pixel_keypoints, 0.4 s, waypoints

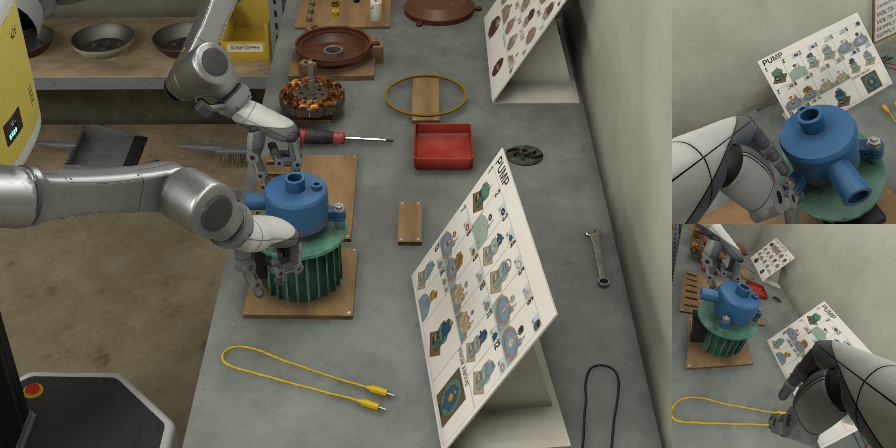R -97 86 1616, 4 80 59, 75 -42 51, 9, tips 16 32 134, 17 69 136, 7 47 81, -11 44 71. L -100 -74 1927, 7 91 41, -100 5 6, 10, tips 16 -33 134, 16 -69 135, 7 -48 78, -11 -43 71. Base. Camera 1246, -4 -81 -59

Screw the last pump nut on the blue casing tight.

R426487500426591501440580499t500500500i500500500m500500500r500500499 L433339500436438499449433502t500500500i500500500m500501502r500500500 B500500500
